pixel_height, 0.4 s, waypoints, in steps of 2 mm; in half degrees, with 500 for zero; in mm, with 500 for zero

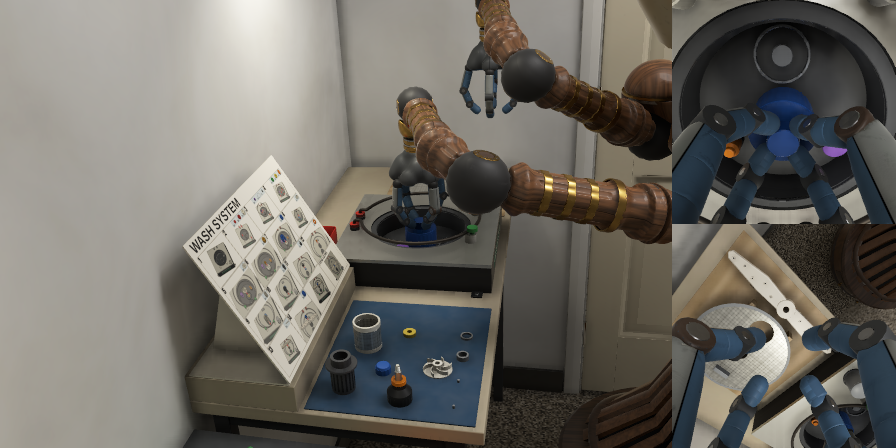R 365 571 1859, 0 100 0, -26 0 -96, 55, tips 0 -37 179, 37 0 179, 0 38 179, -37 0 179. L 132 733 1539, 0 100 0, 48 0 -88, 25, tips 0 21 178, 22 3 178, 2 -23 177, -22 -3 177. Camera 1679, -4 43 90, 100 10 0

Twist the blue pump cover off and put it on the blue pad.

R490106554500500500501t500500500i500500500m500500500r500500500 L419218474500413500485t500479488i471493481m496529482r528505482
